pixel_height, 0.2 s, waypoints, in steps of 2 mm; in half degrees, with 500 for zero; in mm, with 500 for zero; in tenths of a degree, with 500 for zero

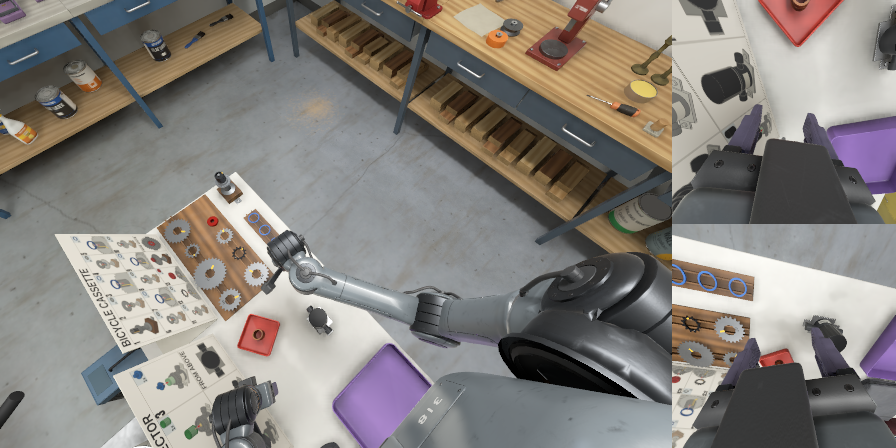R -113 813 203, 0 100 0, 91 0 -42, 75. L -195 850 -111, 0 100 0, 94 0 34, 60. Base. Camera 1807, 0 92 40, 100 0 0

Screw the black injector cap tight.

done
